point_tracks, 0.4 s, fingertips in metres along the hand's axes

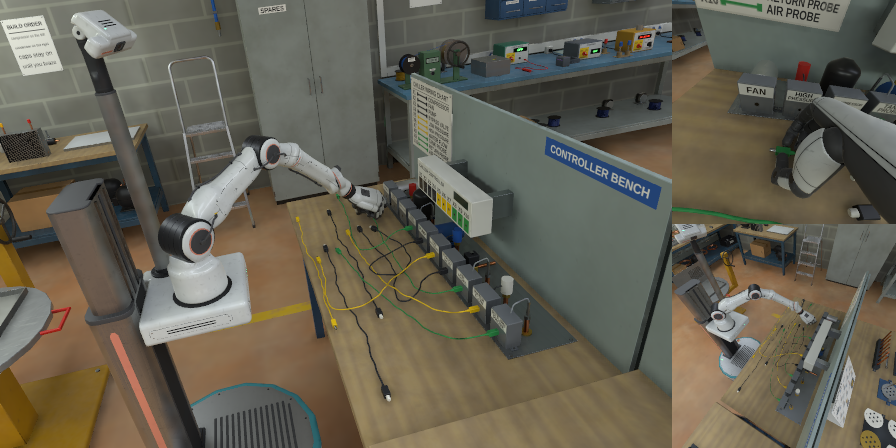R 149 -46 1985, 11 58 81, 99 -9 -7, 5, tips 25 47 154, 26 85 156, 9 62 106, -14 57 94, -30 55 84. Base. Camera 912, -11 -88 -47
0: (368.1, 194.9, 1.888)
1: (366.5, 212.6, 1.985)
2: (372.4, 212.1, 1.984)
3 thumb: (0.025, 0.047, 0.154)
4 index: (0.026, 0.085, 0.156)
5 middle: (0.009, 0.062, 0.106)
6 ring: (-0.014, 0.057, 0.094)
7 little: (-0.030, 0.055, 0.084)
base: (0.000, 0.000, 0.000)

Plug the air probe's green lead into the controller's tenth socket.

0: (368.3, 195.5, 1.889)
1: (366.8, 213.2, 1.987)
2: (372.6, 212.7, 1.985)
3 thumb: (0.025, 0.048, 0.154)
4 index: (0.025, 0.086, 0.156)
5 middle: (0.009, 0.062, 0.105)
6 ring: (-0.014, 0.057, 0.093)
7 little: (-0.029, 0.056, 0.084)
